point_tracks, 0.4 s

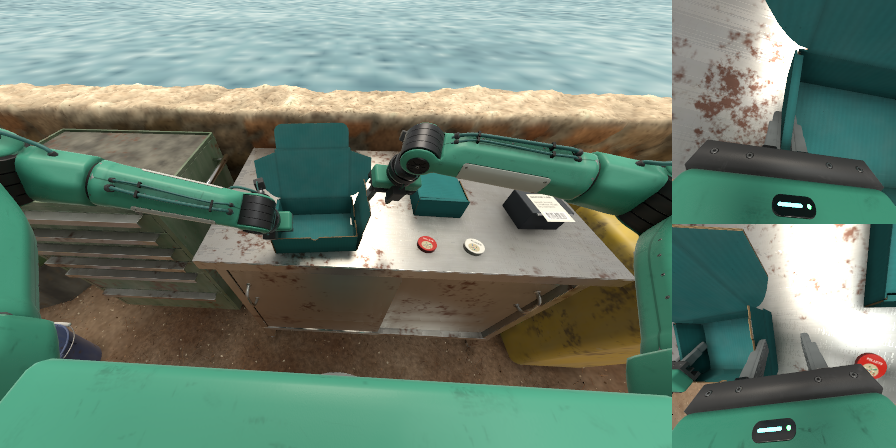R 115 -71 610, -22 33 92, 98 5 21, 49. L -172 11 677, -2 16 99, 100 -3 3, 9. Base. Head 3 49. Camera 1441, 0 -66 -75
0: (398.1, 173.7, 0.500)
1: (365.3, 196.1, 0.603)
2: (388.9, 198.1, 0.618)
10: (267.2, 219.8, 0.559)
11: (282.9, 226.5, 0.678)
12: (273.3, 226.8, 0.677)
base: (0.000, 0.000, 0.000)
head: (0.051, 0.851)

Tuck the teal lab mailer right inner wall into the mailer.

0: (377.2, 190.1, 0.505)
1: (344.0, 201.9, 0.611)
2: (375.0, 202.8, 0.631)
10: (267.9, 222.4, 0.564)
11: (282.1, 227.7, 0.683)
12: (275.6, 227.9, 0.683)
